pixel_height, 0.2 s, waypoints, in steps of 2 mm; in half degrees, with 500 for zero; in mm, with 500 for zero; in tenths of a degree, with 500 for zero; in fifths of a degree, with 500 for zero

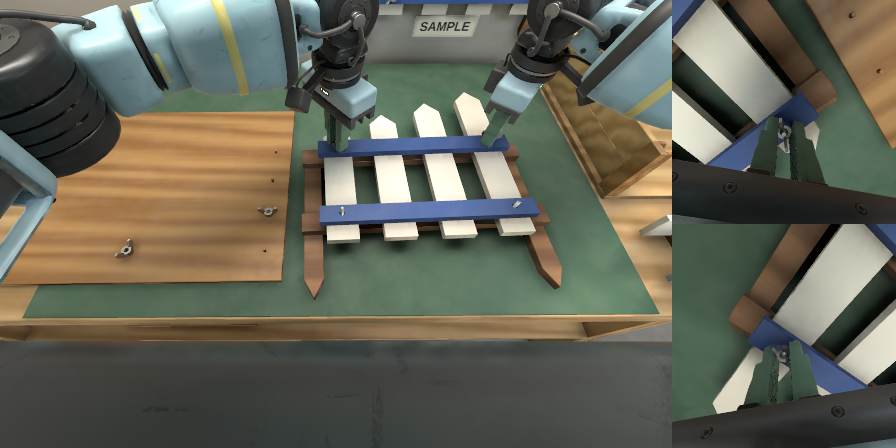R 272 377 397, 0 100 1, -62 0 -79, 13. L 2 376 384, 0 100 0, -65 -1 76, 13. Base. Head 0 60. Camera 1248, 0 87 50, 100 0 0

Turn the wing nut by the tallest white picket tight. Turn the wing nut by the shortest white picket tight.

R491133436500500500487 L336139436500500500487 B500500500
